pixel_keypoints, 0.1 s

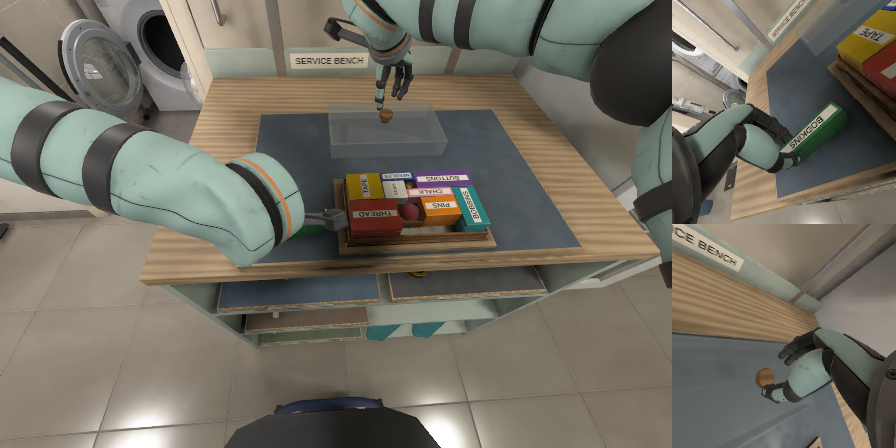R 105 -250 518, -2 55 84, 67 -61 42, 42, tips 13 12 105, 17 67 105, 3 67 105. L -95 4 410, -2 55 84, 33 79 -51, 14, tips 13 -24 104, 17 -51 105, 4 -51 106. Base. Head -3 39. Camera 405, 2 -55 -83

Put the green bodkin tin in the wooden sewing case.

R566205500541322497561301502t500500500i500500500m500500500 L424401443443499465441483449t501485495i500511496m500506498 B500500500
